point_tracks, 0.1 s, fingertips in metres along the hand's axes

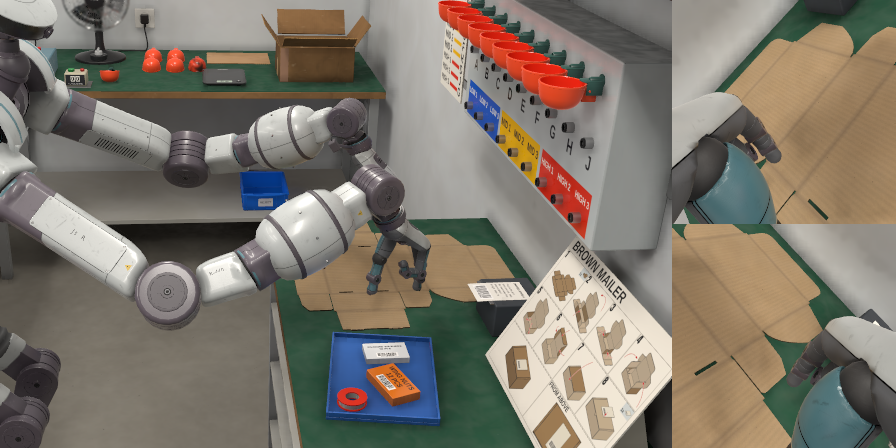R 128 127 1857, -18 92 34, 85 -3 53, 65, tips 22 -1 153, 22 114 154, 9 55 93. L 86 -16 2162, -20 88 44, -95 -29 13, 65, tips 22 1 153, 22 -114 154, 9 -54 93. Base. Camera 952, 4 -91 -41
0: (407.5, 231.0, 1.817)
1: (379.1, 284.9, 1.835)
2: (411.8, 282.3, 1.880)
3 thumb: (0.022, -0.001, 0.153)
4 index: (0.022, 0.114, 0.154)
5 middle: (0.009, 0.055, 0.093)
10: (381.0, 172.4, 2.109)
11: (353.5, 211.6, 2.167)
12: (386.5, 221.5, 2.156)
13 thumb: (0.022, 0.001, 0.153)
14 index: (0.022, -0.114, 0.154)
15 middle: (0.009, -0.054, 0.093)
base: (0.000, 0.000, 0.000)

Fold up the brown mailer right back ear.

0: (407.3, 230.8, 1.817)
1: (379.4, 284.6, 1.836)
2: (410.9, 282.2, 1.879)
3 thumb: (0.022, 0.001, 0.154)
4 index: (0.022, 0.112, 0.155)
5 middle: (0.009, 0.055, 0.092)
10: (380.8, 172.1, 2.109)
11: (353.9, 211.6, 2.167)
12: (385.8, 221.1, 2.156)
13 thumb: (0.022, -0.002, 0.153)
14 index: (0.022, -0.112, 0.154)
15 middle: (0.009, -0.054, 0.094)
